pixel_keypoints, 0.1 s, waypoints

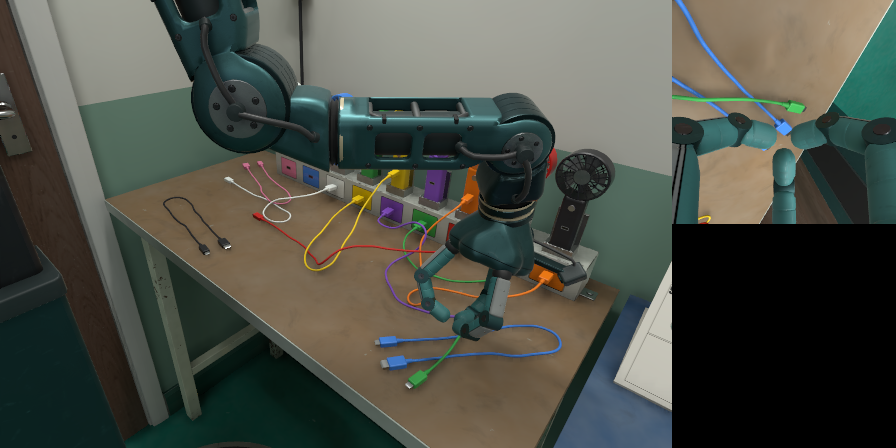R 143 127 523, -36 91 22, -72 -12 -69, 14, tips 0 -16 136, 13 8 136, -13 8 136. Base. Camera 439, 1 -86 -50

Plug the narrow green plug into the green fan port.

R655530505621657510603659506t500500500i500500500m500500500 B500500500
